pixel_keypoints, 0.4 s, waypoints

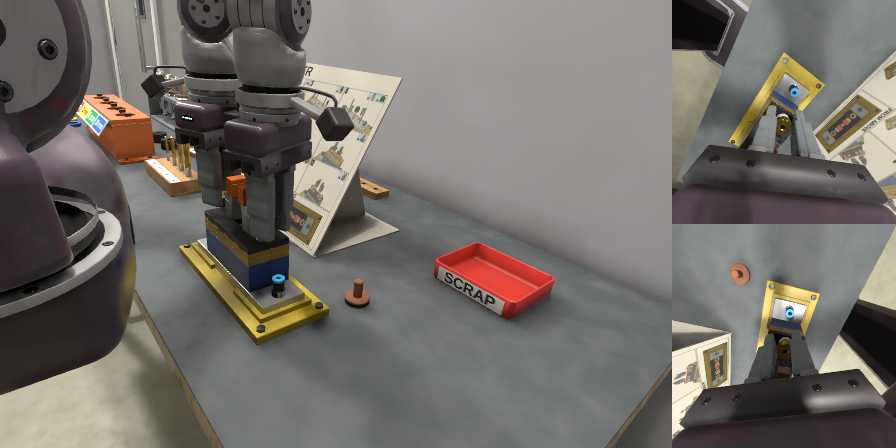R -76 0 481, -6 90 42, -47 35 -81, 22. L -158 -43 562, -7 90 42, 46 -35 82, 24. Base. Camera 317, 6 -91 -42

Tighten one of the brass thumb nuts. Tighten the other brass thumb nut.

R428344490438498465421501518 L384319507396450483382453531 B500499500
